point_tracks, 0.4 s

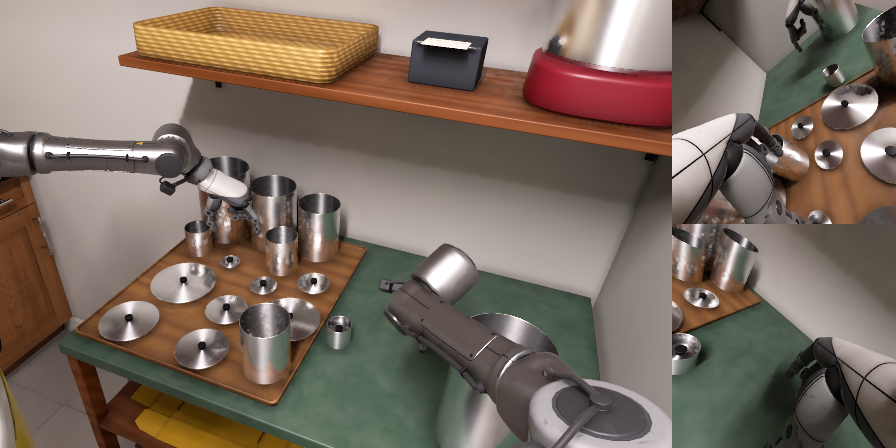R 162 191 903, -4 85 53, 24 -51 83, 57, tips 10 1 134, 16 101 135, 7 47 80, -11 43 71. L -229 11 1089, -3 76 65, -100 -3 -2, 53, tips 11 -3 134, 16 -98 135, 7 -47 80, -11 -44 71. Base. Camera 733, 5 -85 -52
0: (430.8, 274.2, 0.839)
1: (419.2, 339.0, 0.871)
2: (423.0, 311.0, 0.935)
3: (0.010, 0.001, 0.134)
4: (0.016, 0.101, 0.135)
5: (0.007, 0.047, 0.080)
6: (-0.011, 0.043, 0.071)
10: (228.3, 185.2, 1.012)
11: (217.9, 227.5, 1.089)
12: (250.2, 228.5, 1.090)
13: (0.011, -0.003, 0.134)
14: (0.016, -0.098, 0.135)
15: (0.007, -0.047, 0.080)
16: (-0.011, -0.044, 0.071)
base: (0.000, 0.000, 0.000)

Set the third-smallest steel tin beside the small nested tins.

0: (430.7, 274.2, 0.839)
1: (419.2, 339.1, 0.871)
2: (422.9, 310.9, 0.935)
3: (0.010, 0.000, 0.134)
4: (0.016, 0.102, 0.135)
6: (-0.011, 0.043, 0.072)
10: (198.5, 181.0, 1.074)
11: (192.6, 219.3, 1.158)
12: (221.5, 223.4, 1.148)
13: (0.010, -0.003, 0.134)
